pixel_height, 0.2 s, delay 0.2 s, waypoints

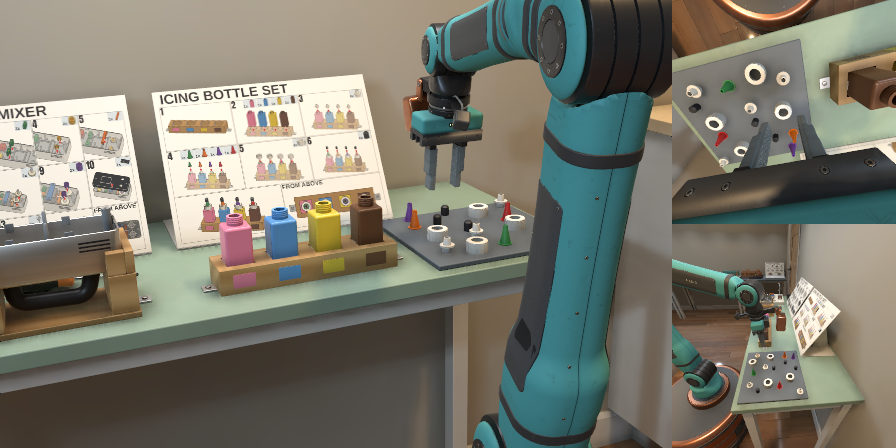R 167 381 1397, -5 99 11, -94 -1 -35, 36. Camera 506, -1 31 95, 100 4 0

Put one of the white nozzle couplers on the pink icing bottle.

R476198080488500494500
